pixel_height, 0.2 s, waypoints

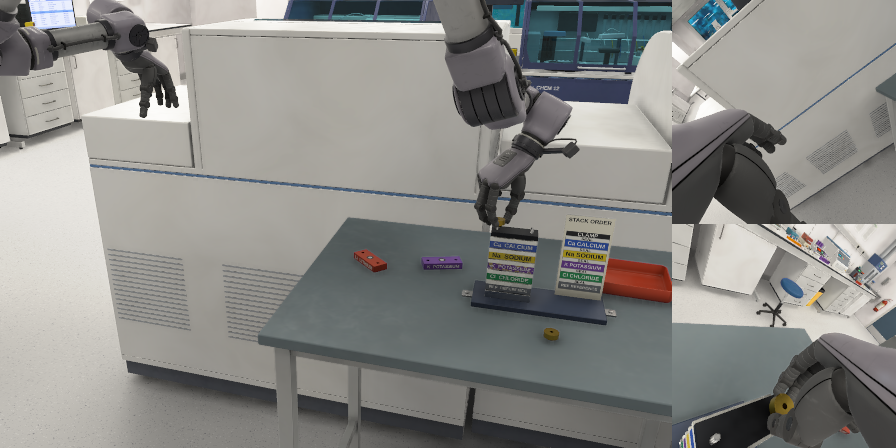R 326 447 1105, 0 100 0, -92 0 -40, 18, tips 14 31 124, 22 63 125, 5 65 125, -12 43 55, -28 41 51. L -405 269 1351, 0 100 0, -28 0 -96, 96, tips 15 12 123, 26 -105 124, 5 -106 125, -16 -106 122, -40 -102 103. Base. Camera 628, 0 38 92, 100 1 0

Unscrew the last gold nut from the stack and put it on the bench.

R499216184500502500485t502523492i499491497m500488495r500499500l500500500 L157106359 B500500500
